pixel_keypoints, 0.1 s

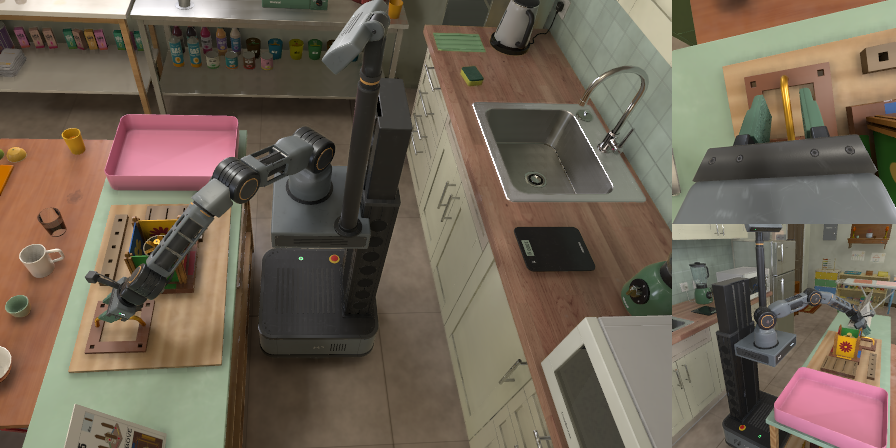R -607 230 1334, -73 46 51, -6 -78 62, 38. Base. Camera 1336, 7 -62 -78

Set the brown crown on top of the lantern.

R299601504272642503277613503 B500500500
